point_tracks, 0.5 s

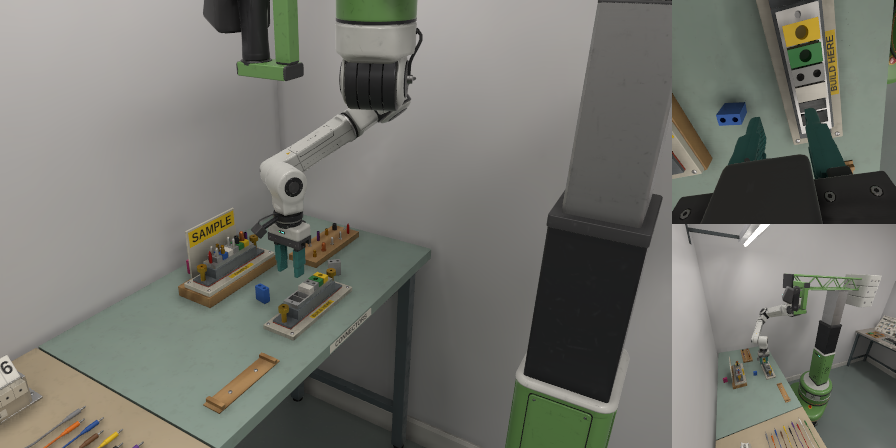R -110 107 1410, 1 90 43, 81 24 -53, 42. Base. Camera 1614, -1 -90 -43
0: (287.8, 222.5, 1.359)
1: (280.1, 263.6, 1.426)
2: (299.7, 270.8, 1.394)
base: (0.000, 0.000, 0.000)

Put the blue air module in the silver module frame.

0: (256.8, 230.4, 1.400)
1: (252.1, 269.3, 1.470)
2: (268.1, 277.7, 1.432)
